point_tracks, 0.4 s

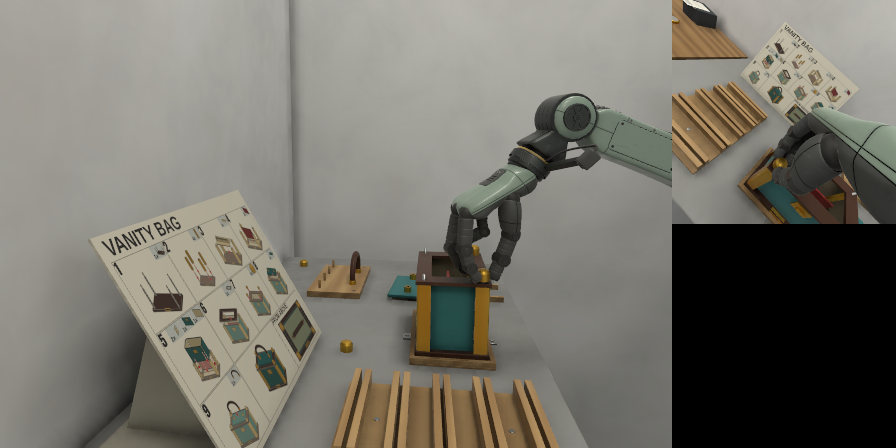R 229 71 800, 1 99 17, -100 2 -5, 11, tips 19 41 149, 31 73 150, 8 70 149, -13 52 67. Base. Camera 373, -1 -98 -18
0: (485.9, 191.7, 0.780)
1: (492.9, 268.5, 0.801)
2: (473.0, 269.0, 0.799)
3: (0.019, 0.041, 0.149)
4: (0.031, 0.073, 0.150)
5: (0.008, 0.070, 0.149)
6: (-0.013, 0.052, 0.067)
base: (0.000, 0.000, 0.000)

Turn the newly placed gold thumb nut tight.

0: (485.0, 191.7, 0.779)
1: (488.1, 269.5, 0.795)
2: (475.0, 268.0, 0.805)
3: (0.021, 0.057, 0.144)
4: (0.029, 0.065, 0.148)
5: (0.008, 0.064, 0.146)
